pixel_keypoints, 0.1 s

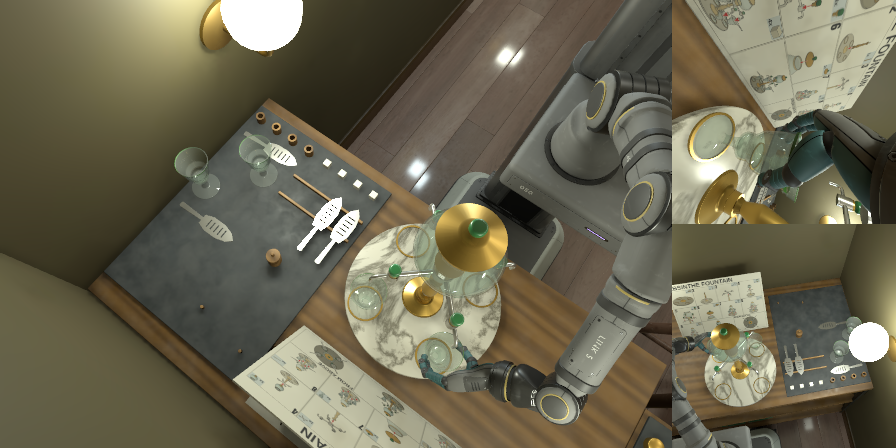R 197 242 894, -27 -38 88, -92 37 -12, 54, tips 13 5 105, 20 71 106, 5 72 105. Base. Camera 1044, 0 -34 -94

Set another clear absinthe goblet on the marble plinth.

R642759502620683501592702502t499522498i499493500m500486497 B500500500
